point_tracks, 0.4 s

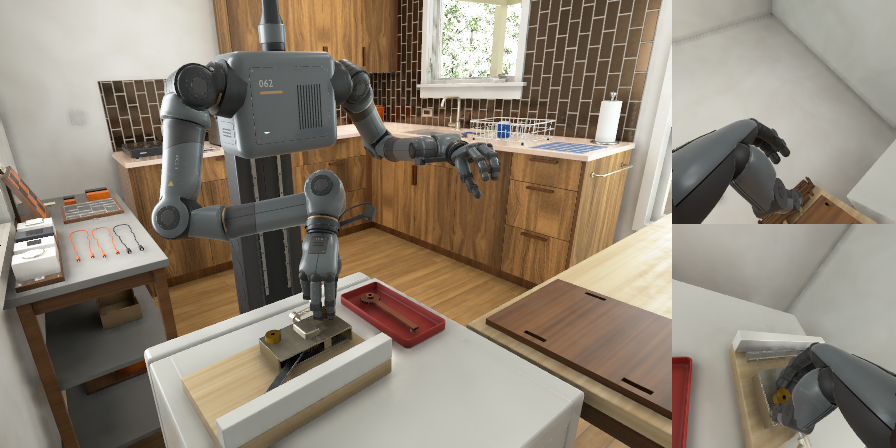R -13 155 759, 6 94 32, -19 33 -92, 22, tips 17 28 123, 25 65 125, 6 67 125, -13 42 57. L 322 -89 896, 18 85 -49, -10 51 85, 48, tips 17 -15 124, 26 -79 125, 6 -79 125, -13 -40 66. Camera 482, -4 -94 -33
0: (323.5, 246.4, 0.720)
1: (330.0, 300.2, 0.778)
2: (325.4, 311.9, 0.739)
3: (0.017, 0.028, 0.123)
4: (0.025, 0.065, 0.125)
5: (0.006, 0.067, 0.125)
6: (-0.013, 0.042, 0.057)
10: (463.0, 141.2, 0.954)
11: (475.1, 191.2, 0.925)
12: (487.7, 172.9, 0.867)
13: (0.017, -0.015, 0.124)
14: (0.026, -0.079, 0.125)
15: (0.006, -0.079, 0.125)
16: (-0.013, -0.040, 0.066)

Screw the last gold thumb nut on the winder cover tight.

0: (321.7, 244.7, 0.721)
1: (317.0, 298.7, 0.781)
2: (336.0, 309.5, 0.741)
3: (0.017, 0.021, 0.123)
4: (0.026, 0.074, 0.125)
5: (0.006, 0.073, 0.125)
6: (-0.013, 0.040, 0.065)
10: (462.3, 140.9, 0.954)
11: (474.5, 190.9, 0.924)
12: (487.0, 172.6, 0.866)
